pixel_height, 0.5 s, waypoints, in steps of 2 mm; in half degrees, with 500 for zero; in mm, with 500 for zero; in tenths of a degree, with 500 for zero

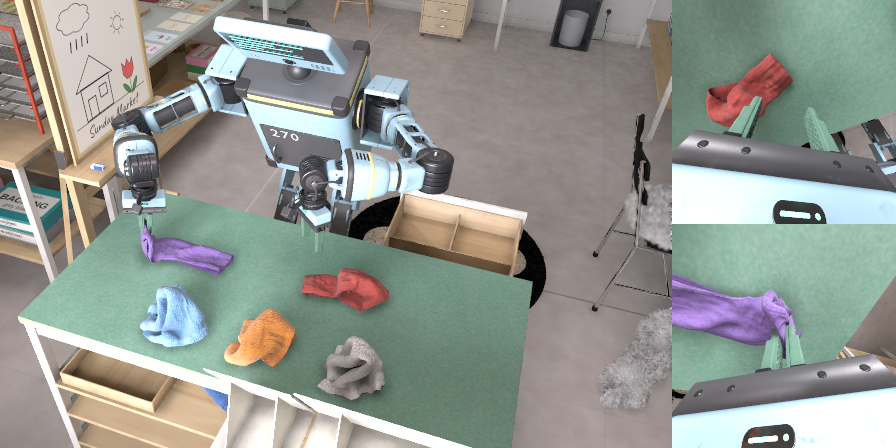R -491 1125 1355, -11 99 -1, -96 -11 -24, 6. L -24 1071 1265, 0 100 -1, -51 1 86, 60. Base. Camera 2019, 2 63 78, 100 -4 0

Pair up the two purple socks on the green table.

R169231441497523526499 L311239474 B500500500
